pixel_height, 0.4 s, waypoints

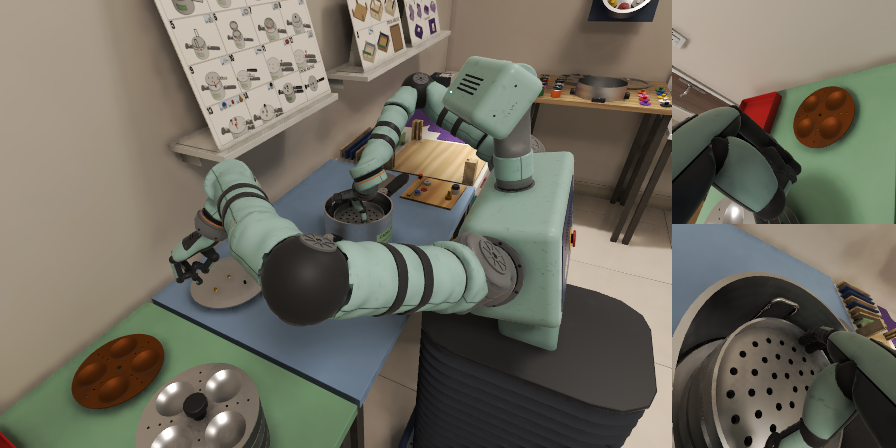R 28 600 902, 2 100 -7, -16 7 98, 81, tips 1 -11 99, 18 110 89, 4 111 90. L -277 469 528, 0 100 0, 94 0 34, 0, tips 18 -37 68, 15 -40 104, 5 -37 63. Base. Camera 685, -3 56 83, 100 5 0

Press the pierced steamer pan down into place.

R356219086t511486495i500493508m500496505 L198279217t500500500i500499500m500500500 B500500500
